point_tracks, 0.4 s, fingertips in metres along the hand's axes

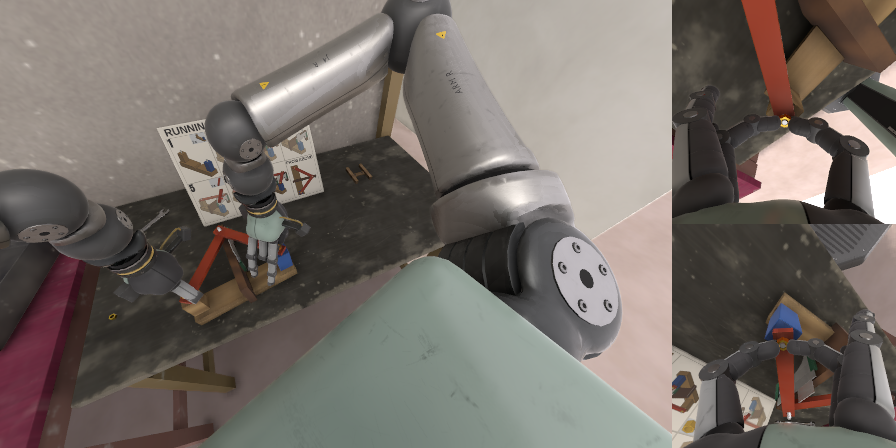R -141 57 550, 0 61 79, -31 75 -58, 7, tips 0 -14 129, 23 84 143, 0 11 131, -23 77 145. L -328 153 488, -1 61 79, 92 31 -23, 7, tips 0 14 129, 23 -78 145, 0 -11 131, -23 -87 141. Base. Camera 586, 0 -62 -79
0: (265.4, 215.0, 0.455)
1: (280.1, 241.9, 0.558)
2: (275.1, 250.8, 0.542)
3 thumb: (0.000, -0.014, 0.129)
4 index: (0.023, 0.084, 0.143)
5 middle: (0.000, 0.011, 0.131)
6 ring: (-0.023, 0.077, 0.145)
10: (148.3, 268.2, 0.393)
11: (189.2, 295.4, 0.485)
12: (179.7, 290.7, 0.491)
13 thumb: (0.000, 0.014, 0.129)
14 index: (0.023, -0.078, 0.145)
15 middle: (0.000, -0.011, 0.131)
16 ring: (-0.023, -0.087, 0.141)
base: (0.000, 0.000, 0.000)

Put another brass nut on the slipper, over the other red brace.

0: (264.8, 215.6, 0.456)
1: (278.0, 241.8, 0.560)
2: (275.9, 251.8, 0.543)
3 thumb: (0.000, -0.015, 0.129)
4 index: (0.023, 0.085, 0.143)
5 middle: (0.000, 0.012, 0.131)
10: (148.8, 268.9, 0.394)
11: (191.3, 294.3, 0.488)
12: (178.6, 292.8, 0.490)
13 thumb: (0.000, 0.015, 0.129)
15 middle: (0.000, -0.012, 0.131)
